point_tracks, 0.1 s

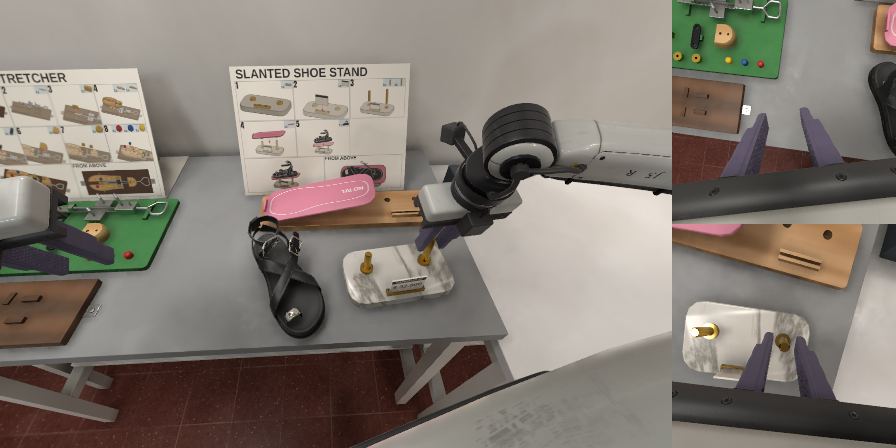R 179 34 517, -4 46 89, 99 -12 10, 30. L -349 49 377, -12 35 93, 95 -23 21, 45. Head -18 48. Camera 492, 0 -67 -74
0: (458.0, 208.9, 0.411)
1: (417.6, 242.7, 0.515)
2: (442.9, 239.3, 0.520)
10: (-11.2, 229.8, 0.266)
11: (107.3, 252.9, 0.384)
12: (53.3, 265.0, 0.370)
head: (-0.316, 0.838)

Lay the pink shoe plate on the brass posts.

0: (462.3, 204.1, 0.399)
1: (420.0, 239.6, 0.503)
2: (445.9, 236.2, 0.508)
10: (-11.0, 229.6, 0.266)
11: (107.4, 252.7, 0.384)
12: (53.5, 264.9, 0.370)
